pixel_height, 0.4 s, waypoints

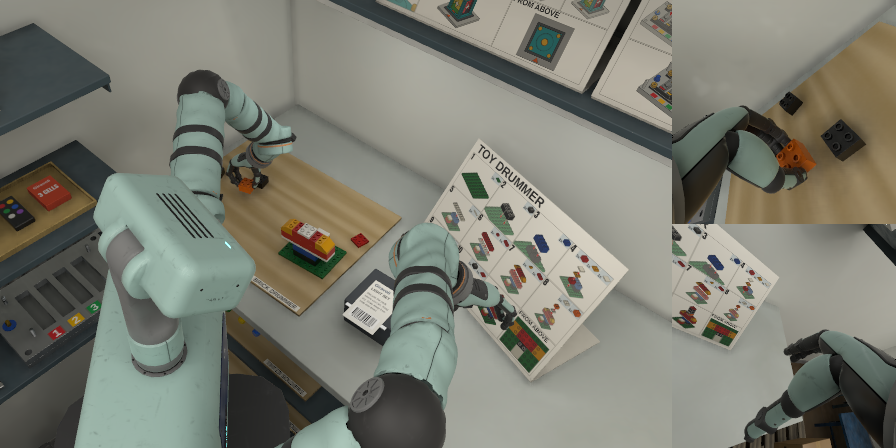R 215 815 565, 0 100 0, 100 0 9, 81, tips 13 -10 103, 18 89 104, 3 90 105. L -211 1088 1165, 0 100 0, 92 0 -40, 26, tips 13 -19 104, 17 -57 105, 3 -58 105. Base. Camera 1140, 1 73 69, 100 -1 0

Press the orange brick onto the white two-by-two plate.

R470321326 L258177114500505500485t502478493i500515495m501508498 B500500500
